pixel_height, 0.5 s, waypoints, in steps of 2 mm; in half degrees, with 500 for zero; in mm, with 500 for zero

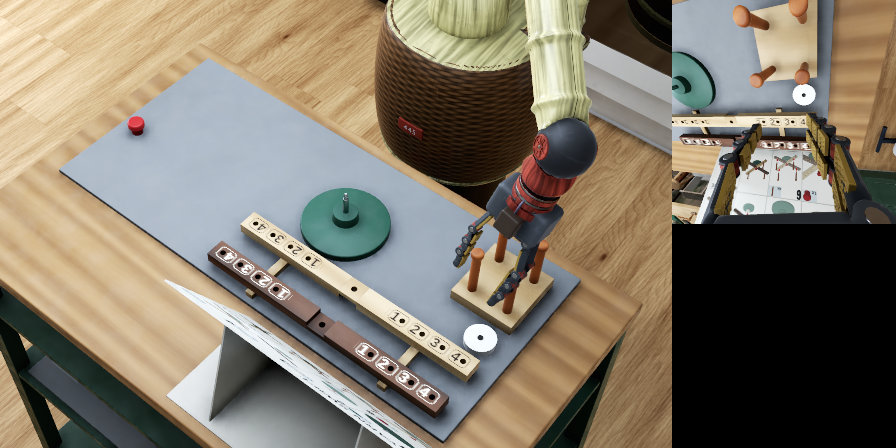R 224 1303 981, -30 95 -4, 70 19 -69, 66. Camera 2346, 0 77 64, 100 0 0

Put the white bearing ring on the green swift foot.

R487282519475517494500
